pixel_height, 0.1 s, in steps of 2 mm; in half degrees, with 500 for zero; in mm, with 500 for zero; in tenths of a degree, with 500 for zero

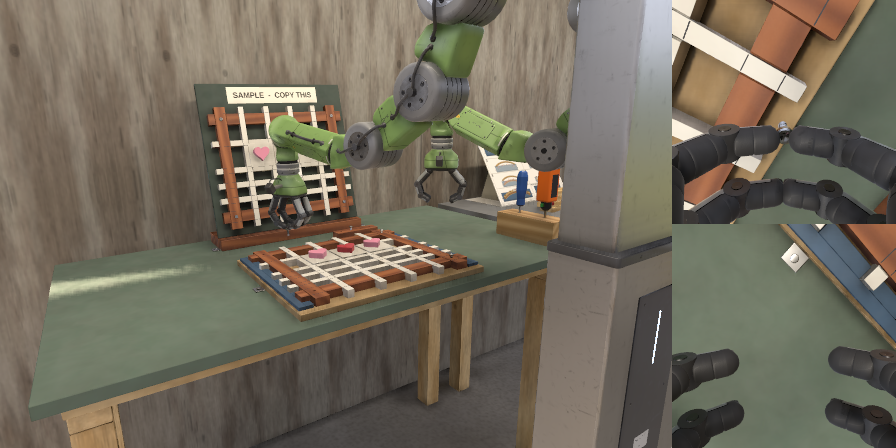R 290 244 1233, -1 100 0, -96 -1 26, 52, tips 19 -34 133, 18 34 133, -18 34 133, -18 -34 134. L -129 291 1151, 0 100 1, -84 0 54, 5, tips 19 10 131, 18 -11 130, -18 -6 130, -18 6 130. Base. Camera 1210, -1 24 97, 100 3 0

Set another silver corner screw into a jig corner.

R439200483500500500499t500500500i500500500m500500500r500500500 L277232458499462500495t500496498i500506497m500506496r500493496 B500500500
